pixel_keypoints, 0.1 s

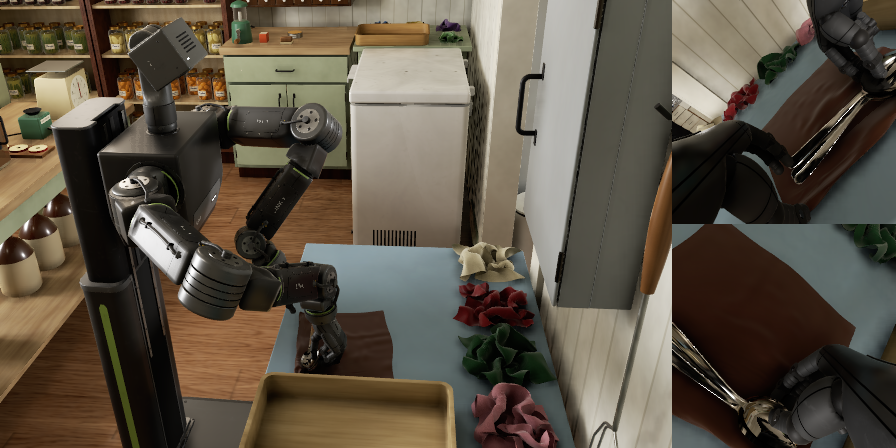R -38 280 1372, -48 75 46, 87 47 15, 4, tips 12 33 103, 19 49 105, 4 49 104, -9 36 47, -19 35 43. L -74 196 1500, 13 88 45, -98 6 17, 37, tips 12 -14 104, 20 -64 106, 5 -64 105, -8 -34 56, -18 -33 50. Base. Camera 1675, -3 -88 -47

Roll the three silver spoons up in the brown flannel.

R513638502482693500489698500t502516494i499491496m500491496r500500501l500500501 L459559500454626500480624500t500500500i500501500m500499500r500500500l500500500 B500500500
